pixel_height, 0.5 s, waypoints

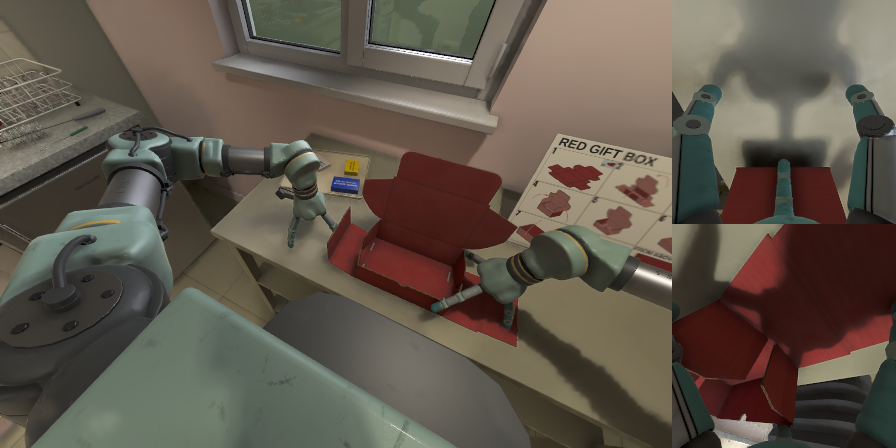R 309 568 227, -32 95 7, -11 4 -99, 142, tips 0 -108 127, 96 55 128, -98 56 127. L -60 567 424, 9 99 -4, -6 5 100, 141, tips 0 82 147, 71 -41 147, -61 -36 150. Base. Head 27 52. Camera 597, 0 79 62, 100 0 0

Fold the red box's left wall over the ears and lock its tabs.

R460295023502498504500t500494494i495497505m502498501 L327232039488501475501t500501500i500500500m480488491 B500500500
